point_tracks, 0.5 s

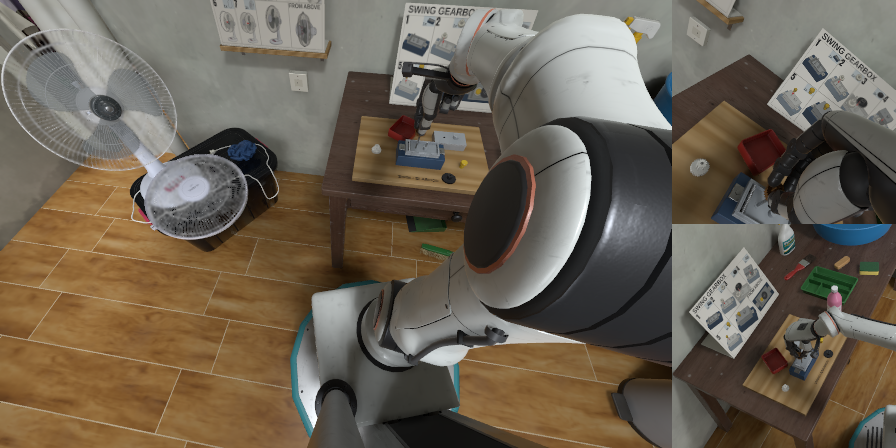R 243 -274 679, 0 50 86, 17 -85 50, 2, tips 22 55 176, 34 78 178, 8 79 177, -14 58 83, -30 58 75. Camera 1307, 0 -51 -86
0: (437.5, 81.9, 0.575)
1: (422.0, 127.7, 0.673)
2: (421.9, 122.5, 0.684)
3: (0.022, 0.055, 0.176)
4: (0.034, 0.078, 0.178)
5: (0.008, 0.079, 0.177)
6: (-0.014, 0.058, 0.083)
7: (-0.030, 0.058, 0.075)

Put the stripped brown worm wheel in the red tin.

0: (428.3, 65.5, 0.619)
1: (414.3, 110.5, 0.718)
2: (416.2, 106.7, 0.727)
3: (0.023, 0.067, 0.173)
4: (0.033, 0.072, 0.176)
5: (0.008, 0.073, 0.175)
6: (-0.015, 0.060, 0.080)
7: (-0.030, 0.059, 0.072)
